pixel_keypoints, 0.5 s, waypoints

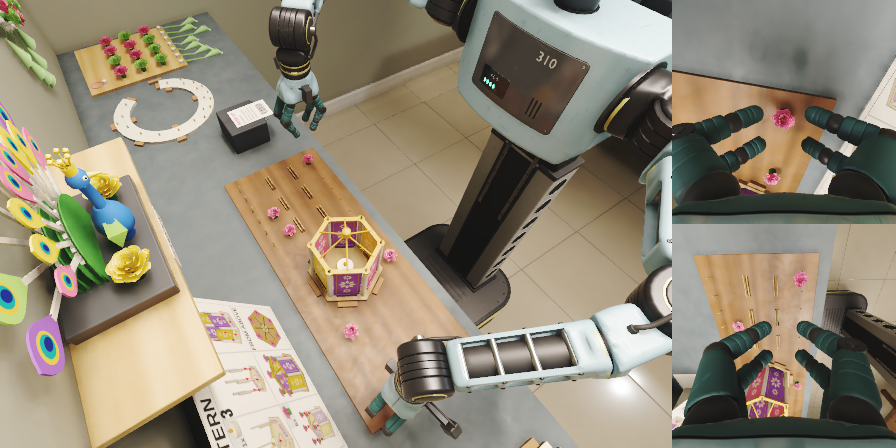R -81 -230 852, 0 56 83, 85 -44 30, 25, tips 19 -20 131, 19 21 131, -19 21 131, -19 -21 131. L 118 315 672, 1 56 83, -75 56 -37, 36, tips 19 26 110, 19 -26 111, -19 -26 110, -19 26 110. Base. Camera 789, 0 -56 -83

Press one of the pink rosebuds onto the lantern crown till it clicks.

R460281500455356499474344502t500500500i500500500m500501500r500499500 L573744525553777523572748519t500499499i500500500m500501500r500500500 B501500500
